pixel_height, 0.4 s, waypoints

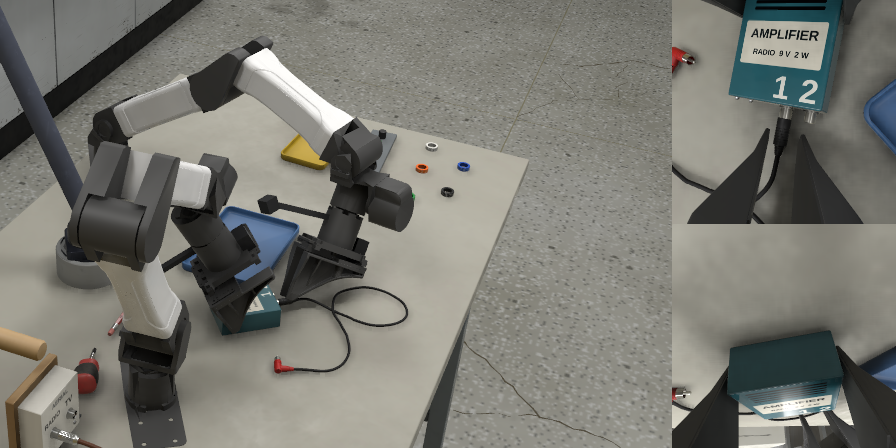R -66 1032 1318, 47 86 18, -36 0 93, 75. L 26 1023 1369, -27 82 -50, -33 41 85, 23. Camera 1052, 5 55 84, 100 -10 0

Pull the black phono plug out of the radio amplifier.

R221310022501501500500 L286298019500500500500
